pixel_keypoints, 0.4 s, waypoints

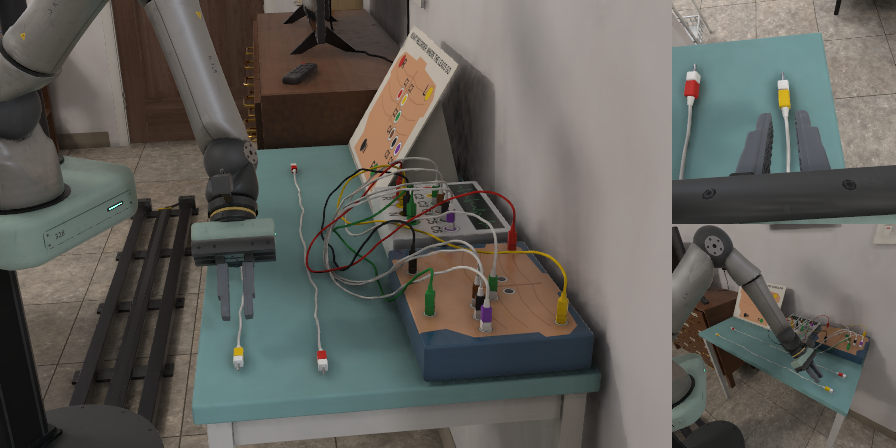R -131 113 1067, 9 91 -40, -100 7 -7, 19. Base. Camera 567, -3 -92 -39

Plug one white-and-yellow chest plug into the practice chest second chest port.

R396535474416662473386665472 B500500500
